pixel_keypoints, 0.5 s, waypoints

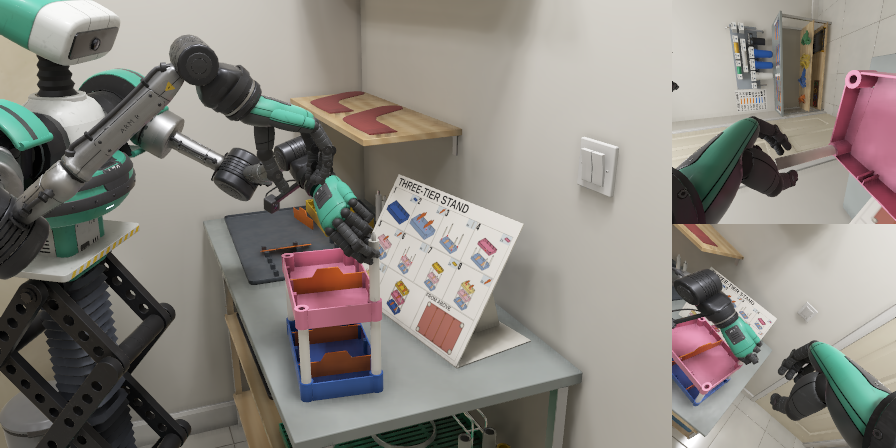R -55 -65 913, 18 89 41, 86 -34 37, 29, tips 15 25 124, 21 69 125, 4 69 125, -12 70 122, -28 72 109. L 58 43 1089, 76 63 17, 9 -36 93, 30, tips 15 -24 125, 24 -69 125, 7 -69 126, -10 -42 62, -21 -39 56. Base. Camera 694, -4 -94 -34

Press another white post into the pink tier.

R442307500444440499477421501t500500500i500500500m500500500r500500500l500500500 L500442488534526498531541502t500499500i500500500m499500499r500501503l500500503 B500500500
